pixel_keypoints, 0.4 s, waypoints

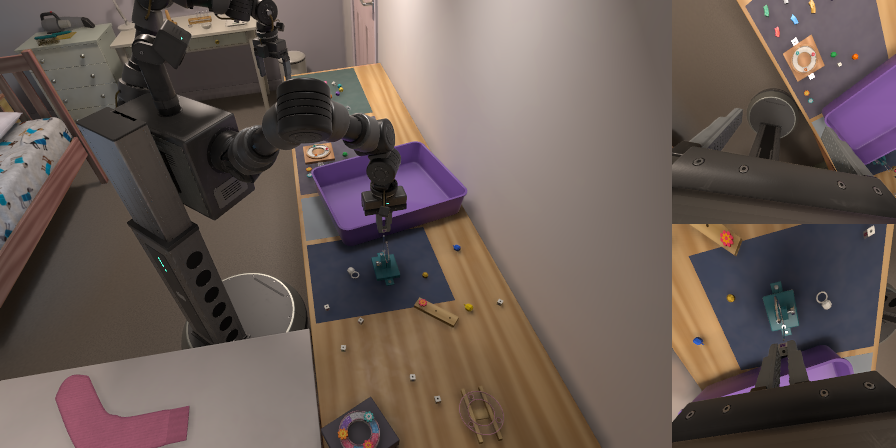R 132 8 1103, 8 72 69, -98 16 -6, 11. L -209 -512 1373, 8 72 69, 81 36 -47, 110. Base. Camera 926, -8 -72 -69

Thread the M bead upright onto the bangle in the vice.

R546461510550509509542511509 L432224500 B500500500
